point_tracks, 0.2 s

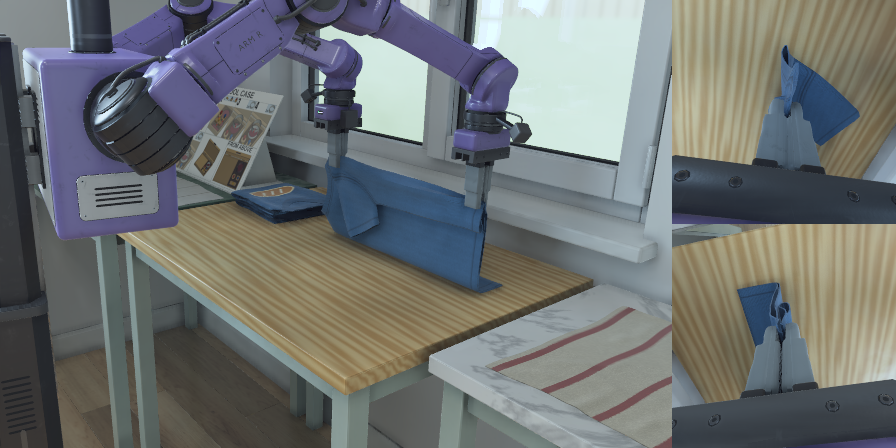R 242 -41 1117, -3 95 30, -78 16 -61, 6. L 2 -137 1404, -3 95 30, 78 -17 61, 4. Base. Camera 1243, 2 -95 -30
0: (482.2, 129.9, 1.081)
1: (480.0, 198.1, 1.125)
2: (470.1, 200.3, 1.109)
10: (337.7, 104.1, 1.368)
11: (340.4, 159.3, 1.411)
12: (331.8, 160.5, 1.397)
base: (0.000, 0.000, 0.000)

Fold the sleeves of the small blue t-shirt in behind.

0: (482.2, 130.0, 1.081)
1: (480.1, 198.2, 1.125)
2: (470.3, 200.4, 1.109)
10: (337.5, 104.1, 1.368)
11: (340.3, 159.3, 1.411)
12: (331.5, 160.5, 1.397)
base: (0.000, 0.000, -0.001)
